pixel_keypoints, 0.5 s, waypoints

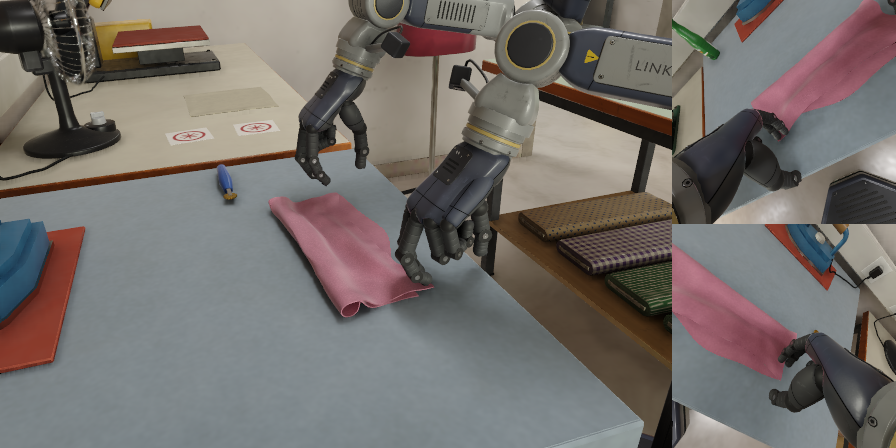R 8 -84 815, 24 83 50, -92 36 -17, 44, tips 15 18 125, 23 76 126, 6 77 126, -10 41 66, -21 39 60. L 131 39 628, 24 83 50, 92 -36 17, 60, tips 15 -9 125, 24 -84 125, 6 -84 125, -10 -40 66, -21 -39 60. Camera 346, -4 -89 -45

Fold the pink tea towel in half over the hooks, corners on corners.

R483300500524403500484426500t500500500i500501499m500500500l501499499 L593420485641538487576581484t500499499i500499500m500499500r500500500l500500501
